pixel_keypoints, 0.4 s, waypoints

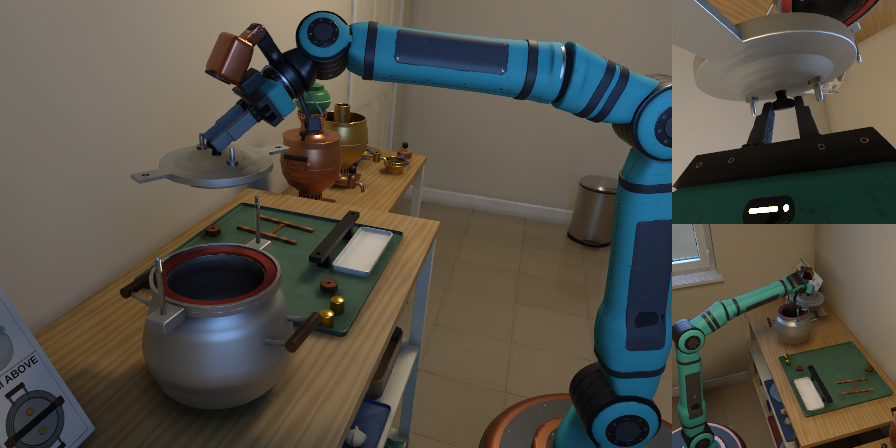R -183 -130 844, -73 67 -12, 48 39 -79, 29. Camera 601, 4 -91 -42

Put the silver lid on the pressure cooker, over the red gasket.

R425324422371414369381418400
